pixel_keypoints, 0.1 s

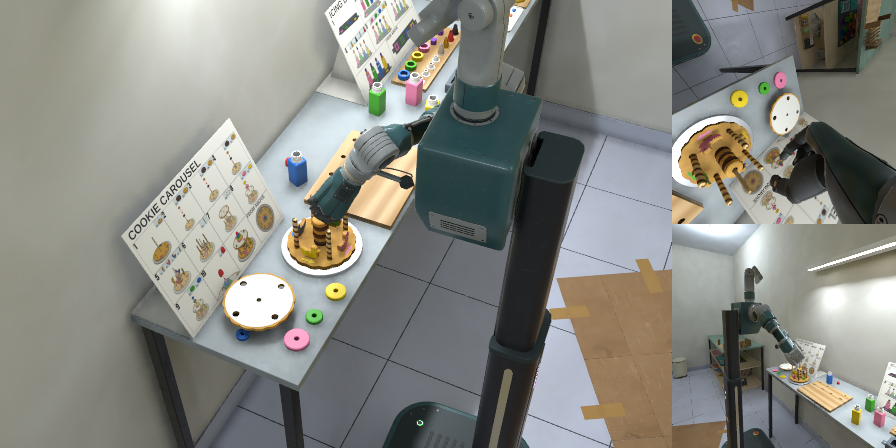R -25 -39 1878, -40 7 92, -40 88 -25, 13, tips 15 27 125, 15 66 126, 7 44 74, -10 40 66, -21 39 59. Base. Camera 1530, -2 -70 -72

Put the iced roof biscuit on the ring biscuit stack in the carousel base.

R513480498485476493483493495t500500500i500500500m499500499r500500500l500500500 B500500500
